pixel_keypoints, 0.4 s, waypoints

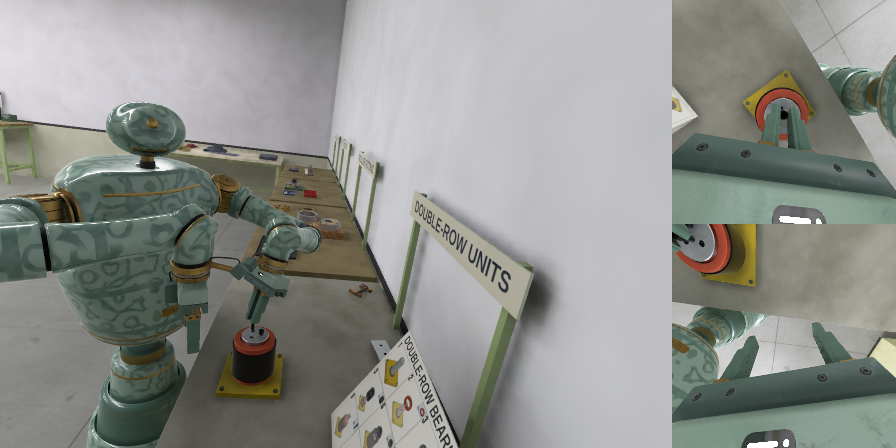R -277 208 658, -13 95 30, 43 32 -84, 75. L -199 223 828, -35 94 2, -72 -28 63, 11. Base. Camera 667, 13 -95 -29

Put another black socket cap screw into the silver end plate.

R356576500 L433568499414634496419639504 B500500500
